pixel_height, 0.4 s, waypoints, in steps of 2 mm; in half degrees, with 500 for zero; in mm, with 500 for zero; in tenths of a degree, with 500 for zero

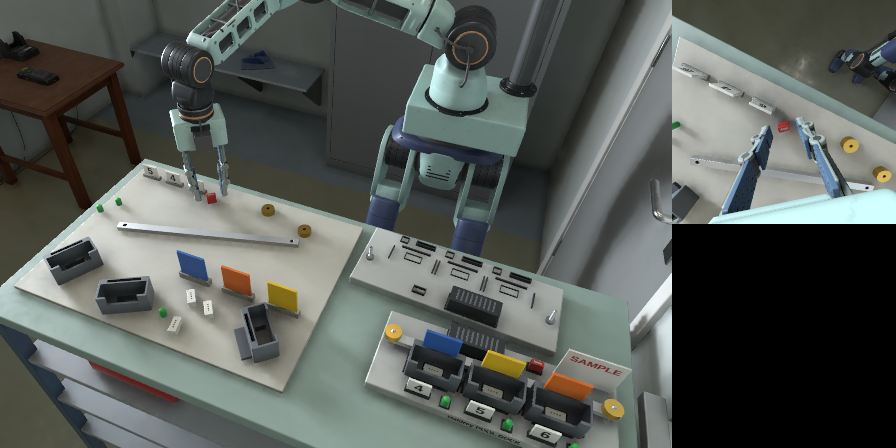R -239 687 805, 0 100 0, 94 0 35, 43. Base. Camera 1616, 3 70 72, 100 -5 0

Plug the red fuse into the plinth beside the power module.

R209190460500501500500
